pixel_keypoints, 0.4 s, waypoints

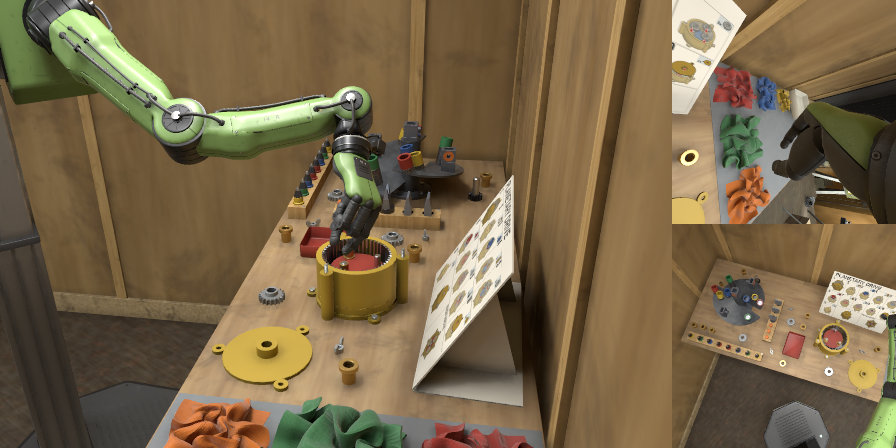R 10 29 1047, -42 89 16, 49 37 -79, 11, tips 15 28 124, 15 66 126, 6 43 74, -10 40 66. Base. Camera 782, -2 -90 -44

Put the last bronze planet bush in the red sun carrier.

R537425502500520501510531501t500500500i500500499m500500500r500501500 B585506584
